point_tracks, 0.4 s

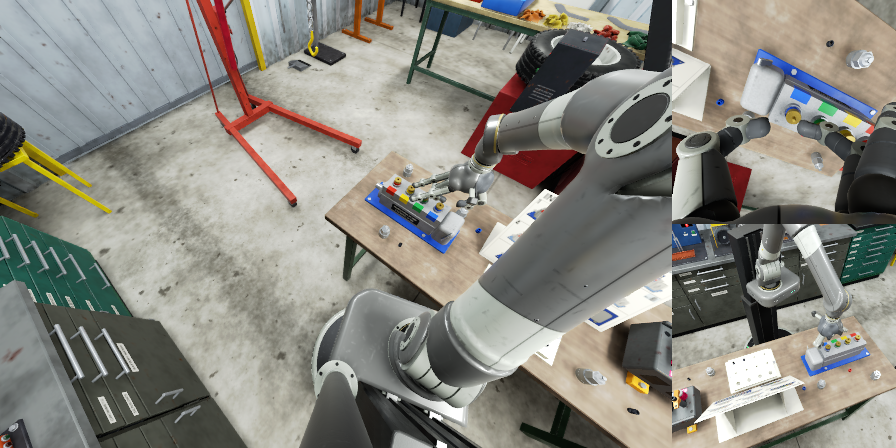R 385 -71 755, 0 48 88, -95 -28 16, 32, tips 0 -29 158, 30 124 157, 0 27 159, -30 124 157. Base. Camera 820, 0 -49 -87
0: (467.7, 178.7, 0.650)
1: (457.4, 204.1, 0.751)
2: (441.4, 200.0, 0.759)
3: (0.000, -0.029, 0.158)
4: (0.030, 0.124, 0.157)
5: (0.000, 0.027, 0.159)
6: (-0.030, 0.124, 0.157)
base: (0.000, 0.000, 0.000)

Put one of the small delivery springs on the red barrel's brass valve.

0: (482.4, 186.5, 0.619)
1: (467.4, 214.7, 0.715)
2: (454.7, 205.1, 0.733)
3: (0.000, -0.027, 0.157)
4: (0.030, 0.124, 0.158)
5: (0.000, 0.023, 0.159)
6: (-0.030, 0.123, 0.158)
